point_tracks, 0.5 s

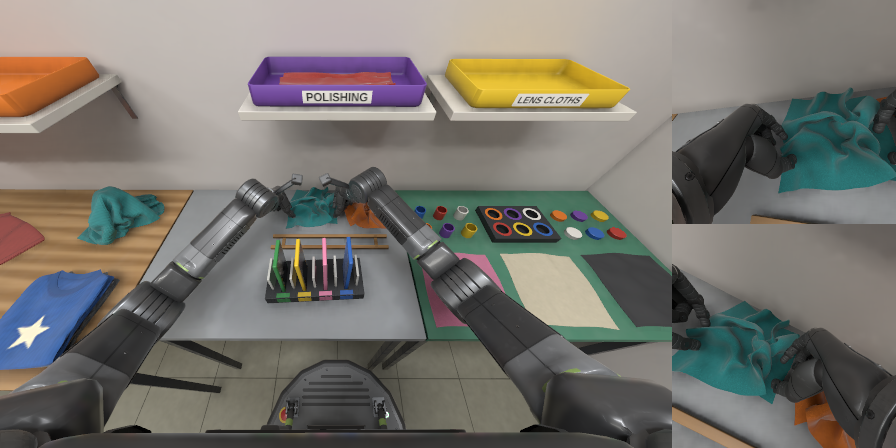R -2 -48 748, -31 65 69, -6 -74 67, 16, tips 15 25 125, 15 68 125, 6 43 74, -10 40 66, -22 39 60. L -149 -45 740, 31 50 81, 38 72 -59, 15, tips 15 -26 124, 15 -67 125, 7 -44 74, -10 -40 66, -21 -40 59. Base. Head 0 47. Camera 566, 0 -63 -78
0: (346.7, 180.5, 0.664)
1: (334.6, 212.5, 0.736)
2: (334.0, 204.9, 0.760)
3: (0.015, 0.025, 0.125)
4: (0.015, 0.068, 0.125)
5: (0.006, 0.043, 0.074)
6: (-0.010, 0.040, 0.066)
7: (-0.022, 0.039, 0.060)
10: (269.8, 186.5, 0.643)
11: (291.2, 213.0, 0.729)
12: (288.4, 205.7, 0.750)
13: (0.015, -0.026, 0.124)
14: (0.015, -0.067, 0.125)
15: (0.007, -0.044, 0.074)
16: (-0.010, -0.040, 0.066)
17: (-0.021, -0.040, 0.059)
base: (0.000, 0.000, 0.000)
head: (-0.001, 0.822)

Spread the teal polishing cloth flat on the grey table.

0: (346.6, 181.2, 0.667)
1: (334.5, 212.0, 0.741)
2: (334.1, 206.4, 0.759)
3: (0.015, 0.031, 0.125)
4: (0.015, 0.062, 0.126)
6: (-0.010, 0.040, 0.065)
7: (-0.021, 0.039, 0.059)
10: (270.3, 186.1, 0.643)
11: (291.3, 211.8, 0.732)
12: (289.2, 206.3, 0.748)
13: (0.015, -0.032, 0.124)
14: (0.015, -0.061, 0.125)
15: (0.007, -0.044, 0.075)
